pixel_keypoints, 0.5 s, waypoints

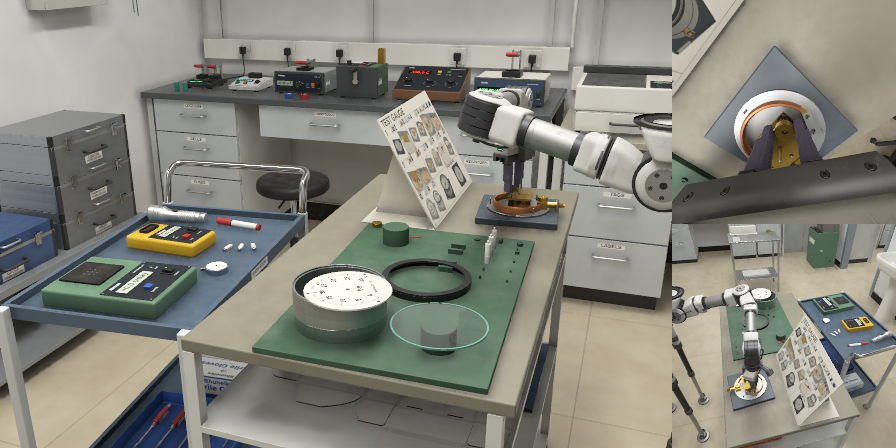R 455 -98 1868, 4 94 34, 78 -24 57, 28. Base. Camera 632, -2 -94 -35

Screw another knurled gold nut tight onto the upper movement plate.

R677374500673443504678441496 B500500500
